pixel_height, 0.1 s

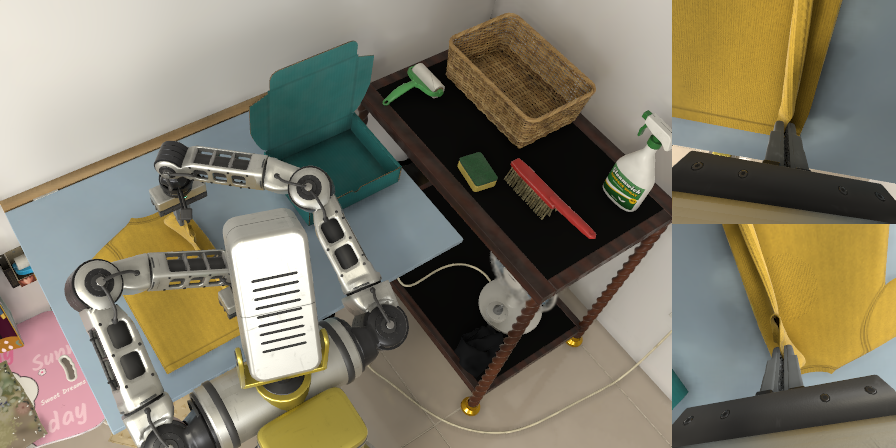R -251 1370 935, 0 100 0, -84 0 -55, 3. L -93 1435 731, 0 100 0, 84 0 54, 4. Base. Camera 1460, 6 82 56, 100 -7 0

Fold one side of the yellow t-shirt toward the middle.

R192210101500500500499 L248314025500500500497 B500500500
